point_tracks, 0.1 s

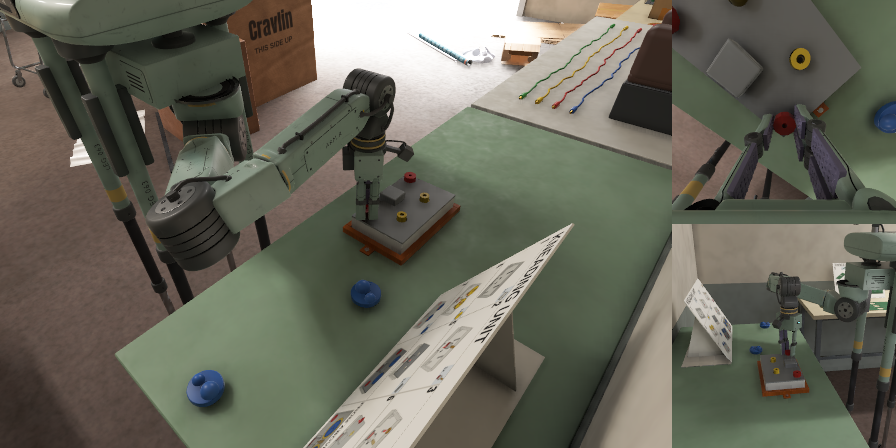R 63 -37 875, 3 75 66, 2 66 -75, 26. Base. Camera 622, -3 -75 -66
0: (366.5, 155.5, 0.796)
1: (364.6, 198.2, 0.893)
2: (366.1, 212.2, 0.858)
base: (0.000, 0.000, 0.000)

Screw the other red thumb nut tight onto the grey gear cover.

0: (366.5, 155.5, 0.796)
1: (365.8, 199.5, 0.889)
2: (364.9, 210.8, 0.862)
